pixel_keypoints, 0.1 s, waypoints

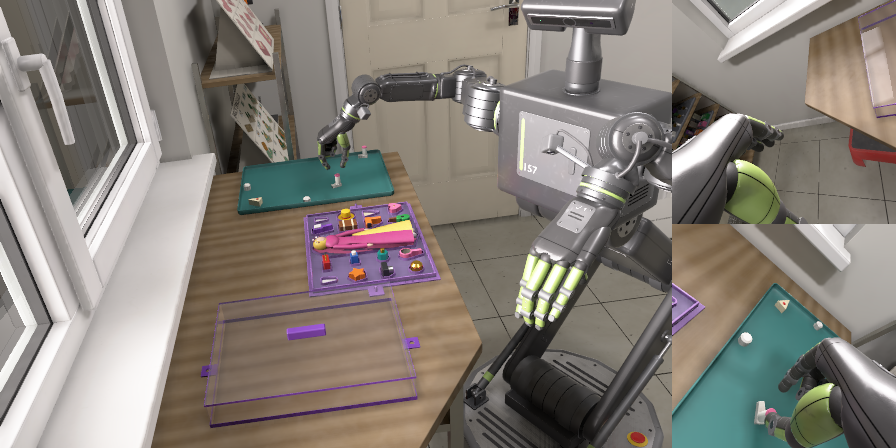R -3 -166 1685, 10 86 50, -99 13 -1, 14, tips 15 27 124, 15 67 125, 6 43 74, -10 41 65, -22 39 60. L 296 95 826, 11 86 49, 82 -36 45, 96, tips 15 12 123, 21 -106 124, 4 -106 125, -13 -107 122, -28 -104 102. Base. Camera 762, -11 -86 -49

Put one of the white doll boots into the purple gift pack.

R494349509503410507494411508t500500499i501501500m500501501r500500500l500500500 L722489500742578500687630500 B500500500
